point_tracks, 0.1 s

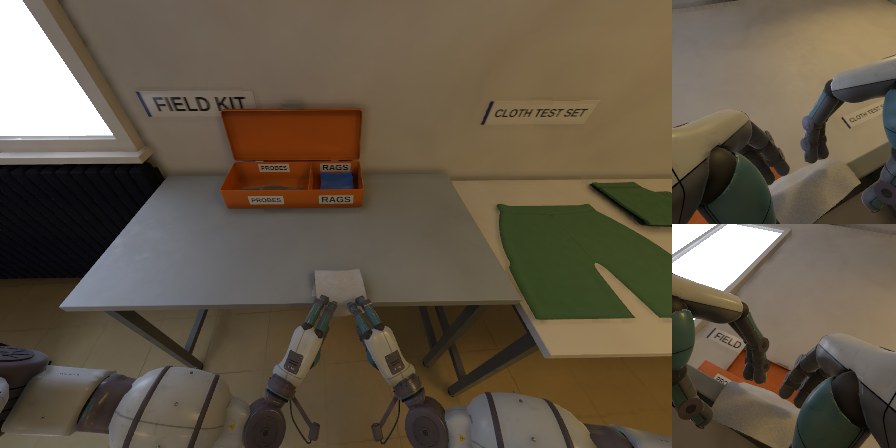R 58 253 643, -39 -26 88, -20 -91 -36, 65, tips 21 16 153, 30 101 155, 5 101 154. L -24 250 641, 38 -27 88, -17 92 36, 63, tips 21 -17 153, 30 -100 155, 6 -100 155. Base. Head 0 45. Camera 1447, 0 -71 -71
0: (382.3, 351.2, 0.537)
1: (359.5, 330.1, 0.658)
2: (354.1, 305.7, 0.627)
3: (0.021, 0.016, 0.153)
4: (0.030, 0.101, 0.155)
5: (0.005, 0.101, 0.154)
10: (303.4, 350.6, 0.535)
11: (323.6, 329.1, 0.656)
12: (328.5, 304.8, 0.626)
13: (0.021, -0.017, 0.153)
14: (0.030, -0.100, 0.155)
15: (0.006, -0.100, 0.155)
base: (0.000, 0.000, 0.000)
head: (0.001, 0.786)

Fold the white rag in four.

0: (381.8, 350.7, 0.542)
1: (359.7, 332.4, 0.666)
2: (353.3, 302.8, 0.629)
3: (0.021, 0.005, 0.153)
4: (0.030, 0.111, 0.155)
5: (0.005, 0.111, 0.154)
10: (303.7, 350.6, 0.540)
11: (323.2, 331.3, 0.664)
12: (329.1, 302.1, 0.627)
13: (0.021, -0.006, 0.153)
14: (0.030, -0.109, 0.155)
15: (0.006, -0.110, 0.155)
